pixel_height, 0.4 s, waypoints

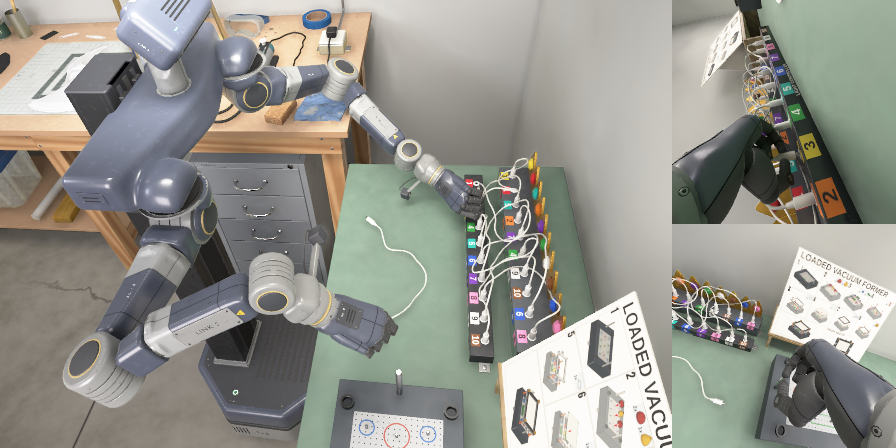R -25 774 438, 9 97 25, 94 0 -33, 0, tips 18 36 106, 18 57 108, 6 44 75, -10 40 66, -22 39 60. L 277 977 890, 89 46 2, -6 7 100, 1, tips 17 -34 107, 19 -55 108, 7 -45 63, -10 -43 56, -22 -42 51. Base. Camera 1032, -8 74 66, 99 11 0

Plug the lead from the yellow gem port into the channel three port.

R369329258500500500500i499500500m500500500r500500499l500500500 L481208043500500500499t503480488i503518488m500501500r500500500l500500500 B500500500
